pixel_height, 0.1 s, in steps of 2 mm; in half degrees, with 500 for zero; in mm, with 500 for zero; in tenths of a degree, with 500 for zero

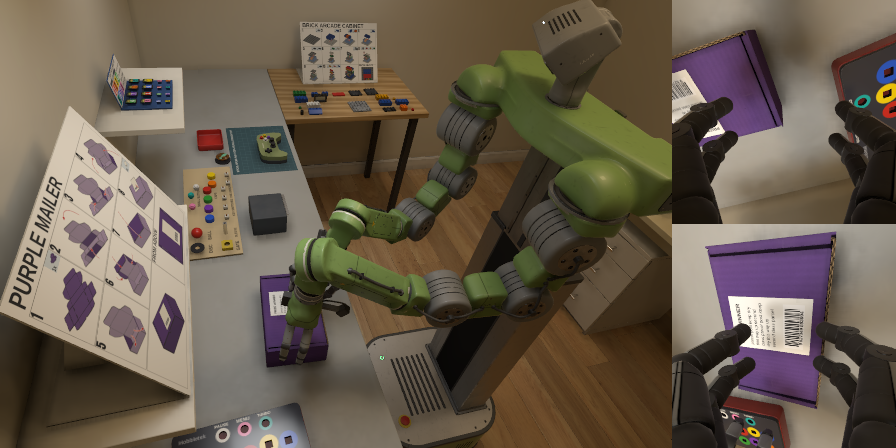R 19 859 674, -31 95 -5, 93 31 18, 59, tips 19 -38 147, 18 38 146, -18 37 146, -18 -38 146. L -1 824 514, -12 99 -2, -12 -4 -99, 95, tips 18 55 147, 18 -55 147, -18 -55 147, -18 55 147. Base. Camera 1767, 7 68 73, 99 -11 0

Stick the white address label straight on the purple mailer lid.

R302289452502500488501t500499500i500501500m500500500r500500500 L308344481500496503501t500500500i500500499m500500500r500500500 B500500500
